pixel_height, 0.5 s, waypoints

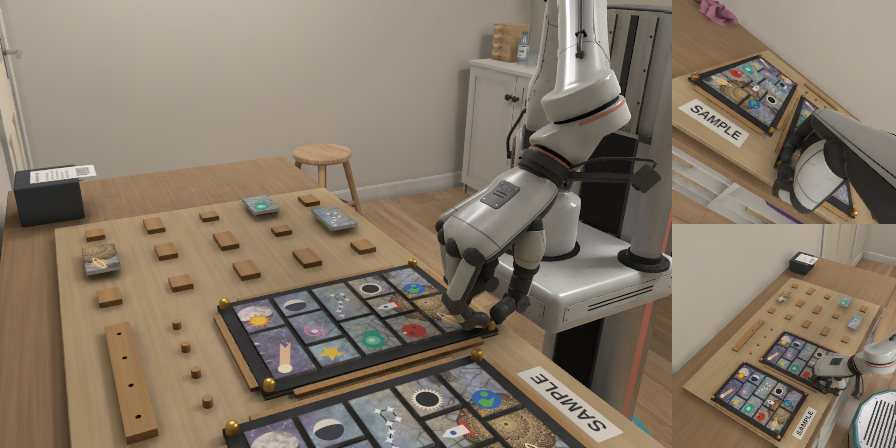R 188 417 661, 0 100 -1, -91 -1 -42, 0, tips 24 53 155, 26 80 156, 9 64 90, -14 61 80, -32 59 72. Base. Camera 442, 0 39 92, 100 0 0

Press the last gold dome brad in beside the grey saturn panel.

R486323027502500500500t501504498i501496498m500499501r500500500l500500500 B500500500
